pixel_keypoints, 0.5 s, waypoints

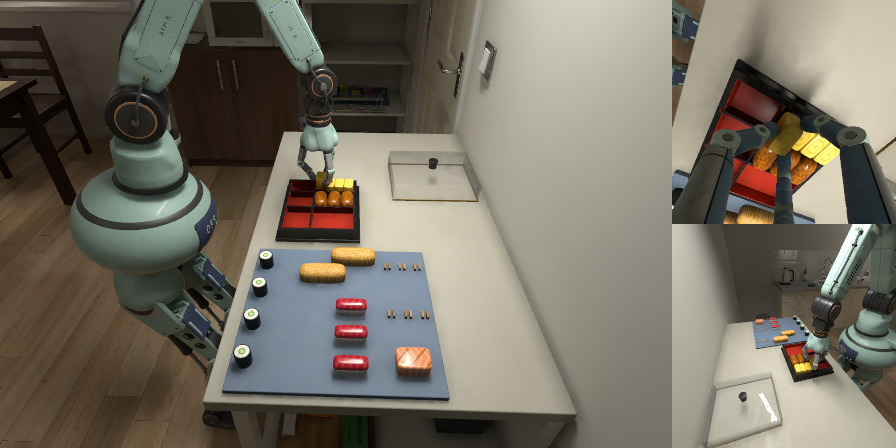R -42 -127 1092, 0 79 61, 100 0 0, 35, tips 0 -16 146, 26 15 148, -26 15 147. Base. Camera 641, 0 -79 -62

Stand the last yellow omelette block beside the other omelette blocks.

R482369504476431504491431504t500502499i498499499m503499499 B500500500
